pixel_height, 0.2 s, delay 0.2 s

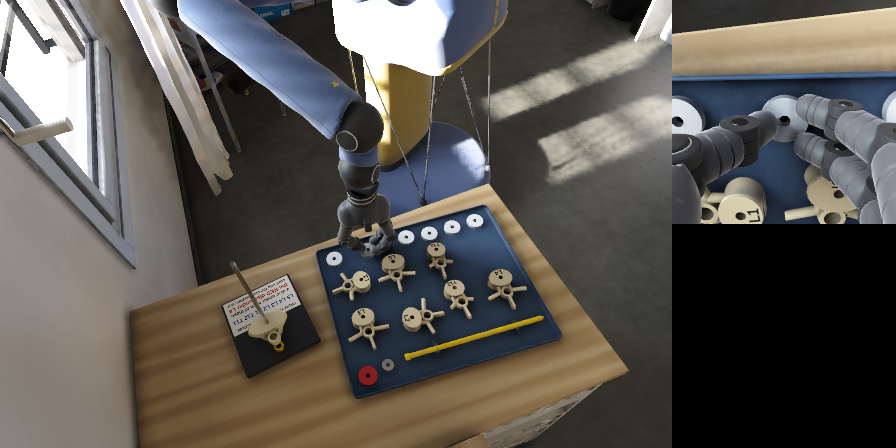R -29 903 582, 0 100 -1, 99 0 16, 11, tips 0 -16 177, 15 17 179, -15 19 179. Base. Camera 935, -9 81 58, 99 11 0

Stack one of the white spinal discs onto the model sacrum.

R366242041500500500489t500514494i500487495m500487495 B500500500
